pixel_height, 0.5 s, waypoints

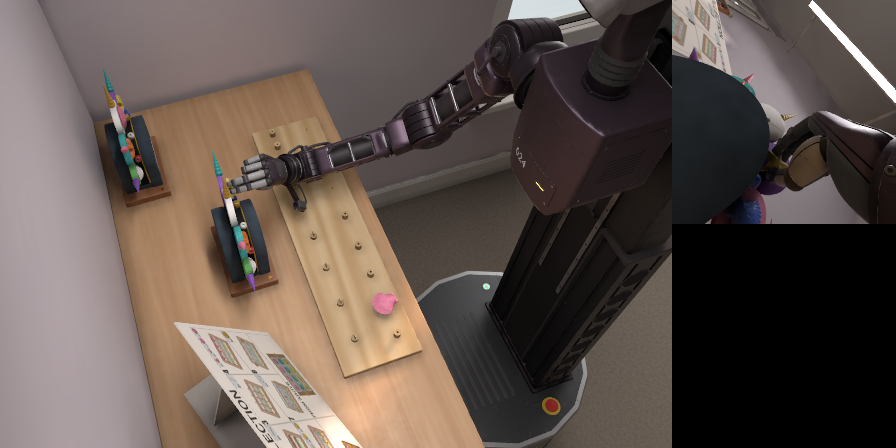R -196 1050 758, -94 -3 -34, 20 -86 -46, 15, tips 13 19 105, 20 47 106, 5 46 106, -8 36 49, -18 34 45. Base. Camera 1215, 0 84 54, 100 0 0

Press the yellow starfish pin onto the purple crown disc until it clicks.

R231187166500500500485t500508499i499497499m500495497r500500500l500500500 B500500500
